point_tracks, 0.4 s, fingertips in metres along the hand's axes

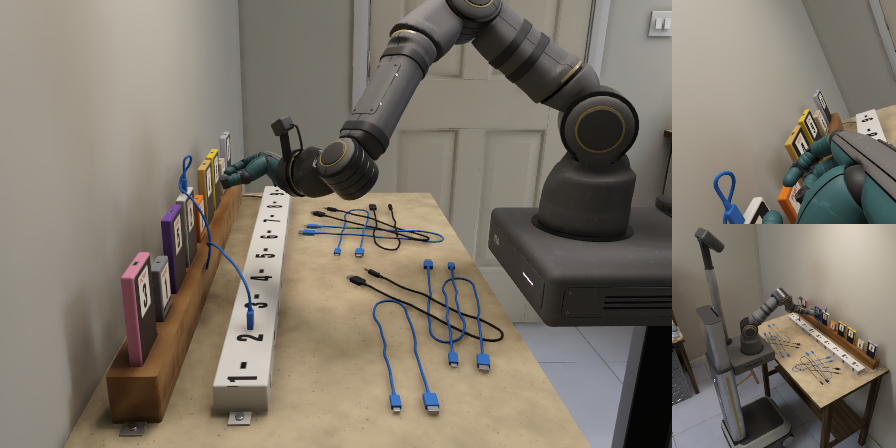R -168 -68 919, -96 26 10, 1 -34 94, 14, tips 14 20 91, 14 58 91, 5 36 63. Base. Camera 1243, 1 -95 -33
0: (298.3, 154.0, 0.907)
1: (218.1, 179.8, 0.903)
2: (222.3, 173.5, 0.935)
3 thumb: (0.014, 0.020, 0.091)
4 index: (0.014, 0.058, 0.091)
5 middle: (0.005, 0.036, 0.063)
base: (0.000, 0.000, 0.000)

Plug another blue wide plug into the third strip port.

0: (351.0, 136.3, 0.862)
1: (280.9, 185.9, 0.885)
2: (289.6, 183.9, 0.917)
3 thumb: (0.014, 0.021, 0.091)
5 middle: (0.005, 0.036, 0.062)
